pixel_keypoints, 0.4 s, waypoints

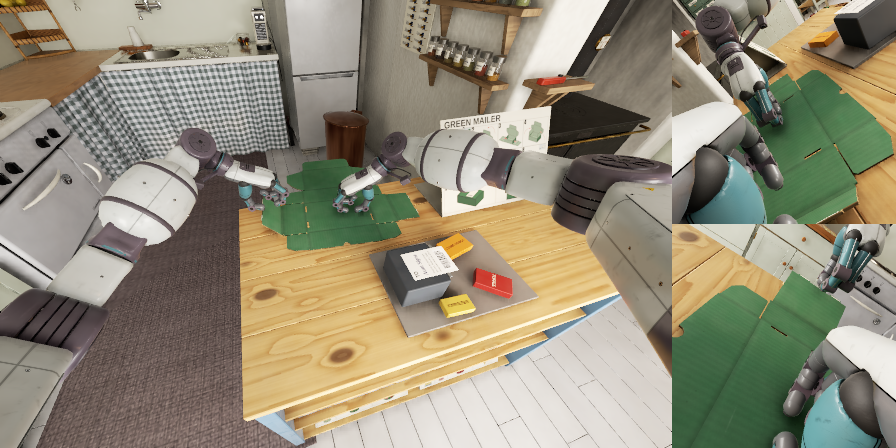R 51 -43 848, -10 71 70, -99 0 -15, 7, tips 24 39 133, 26 79 135, 9 54 93. L -203 -53 773, 16 67 72, -97 26 -3, 15, tips 24 -33 133, 26 -82 135, 9 -55 93. Base. Head -13 45. Camera 573, 0 -71 -71

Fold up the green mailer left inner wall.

R519441512519485511509485509t500492506i500500500m500500500 L403447535420490532427487530t500497499i500500500m500500499 B500500500
